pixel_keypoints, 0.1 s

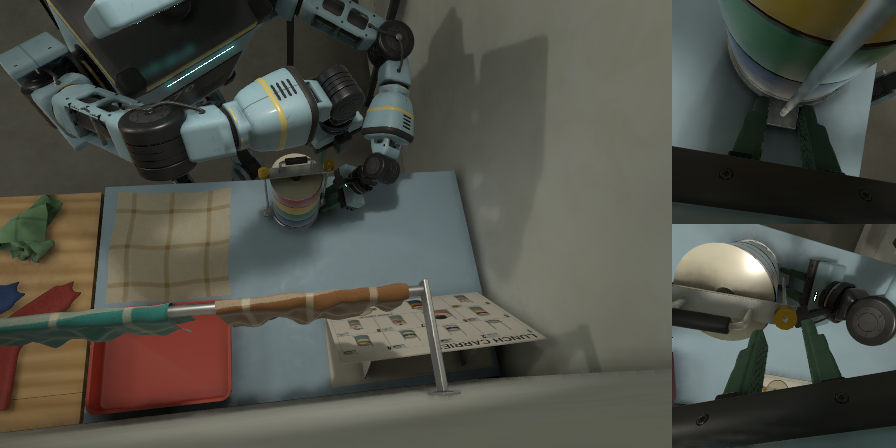R -14 -158 943, -9 35 93, 83 -49 27, 33. L -33 -62 1191, -71 36 61, -18 -92 34, 28. Base. Camera 1106, 10 -36 -93

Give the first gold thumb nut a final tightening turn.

R492341482479397484497380485 L519439500487460496488470504 B500500500
